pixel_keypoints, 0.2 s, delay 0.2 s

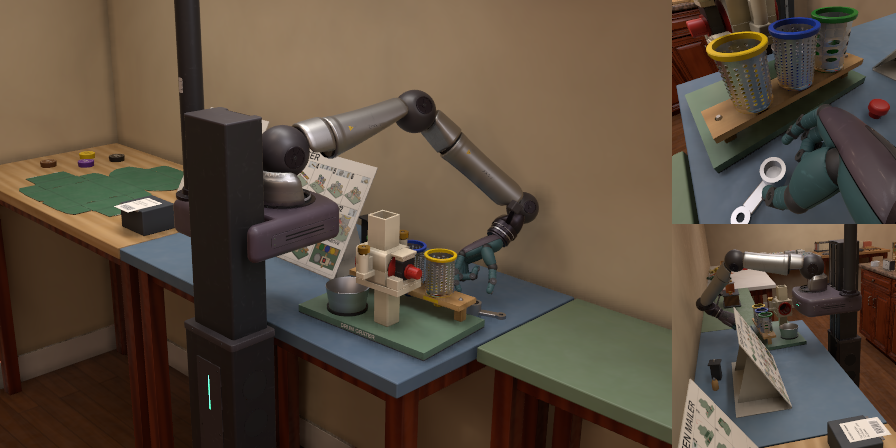R 317 146 2114, -6 93 -35, -100 -3 9, 36, tips 15 12 125, 15 82 126, 7 44 74, -10 40 66, -21 39 59. Base. Camera 1759, 0 -95 -32

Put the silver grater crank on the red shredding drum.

R636528500t500500500i500500500m500500500r500500500l500500499 B500500500
